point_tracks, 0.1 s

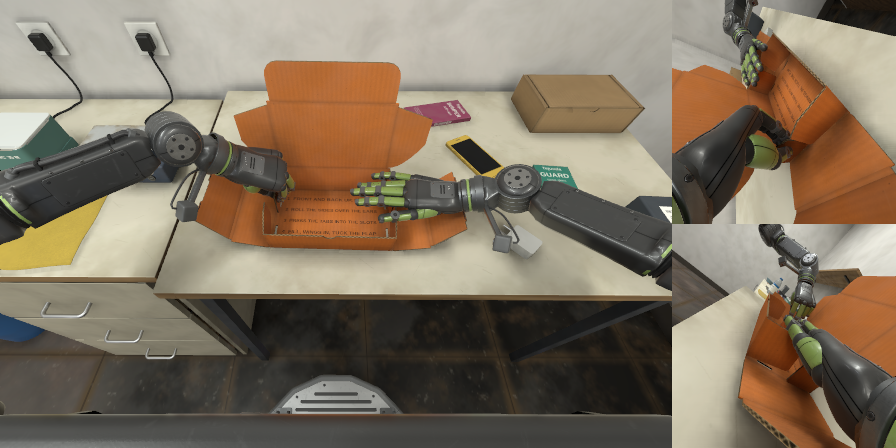R 117 -7 612, -47 39 79, -87 -36 -35, 29, tips 56 105 73, 26 143 97, 5 153 102, -17 140 103, -40 122 85. L -124 -61 616, 3 23 97, -100 -3 4, 0, tips 15 -42 124, 24 -53 126, 6 -53 125, -10 -43 56, -22 -42 51. Base. Head 0 55. Camera 517, 0 -57 -82
0: (435.6, 192.0, 0.518)
1: (401.6, 223.9, 0.621)
2: (382.5, 215.4, 0.604)
3: (0.056, 0.105, 0.073)
4: (0.026, 0.143, 0.097)
5: (0.005, 0.153, 0.102)
6: (-0.017, 0.140, 0.103)
7: (-0.040, 0.122, 0.085)
10: (258.6, 170.0, 0.499)
11: (269.9, 193.1, 0.616)
12: (279.6, 193.3, 0.615)
13: (0.015, -0.042, 0.124)
14: (0.024, -0.053, 0.126)
15: (0.006, -0.053, 0.125)
16: (-0.010, -0.043, 0.056)
17: (-0.022, -0.042, 0.051)
base: (0.000, 0.000, 0.000)
head: (0.001, 0.960)

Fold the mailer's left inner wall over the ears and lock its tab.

0: (431.0, 187.7, 0.543)
1: (399.4, 225.8, 0.637)
2: (380.2, 216.0, 0.622)
3: (0.056, 0.103, 0.076)
6: (-0.017, 0.145, 0.097)
10: (259.3, 171.2, 0.504)
11: (270.1, 194.7, 0.621)
12: (279.8, 194.9, 0.620)
13: (0.023, -0.076, 0.105)
14: (0.018, -0.026, 0.110)
15: (0.005, -0.042, 0.119)
16: (-0.010, -0.042, 0.056)
17: (-0.021, -0.041, 0.051)
head: (-0.001, 0.958)
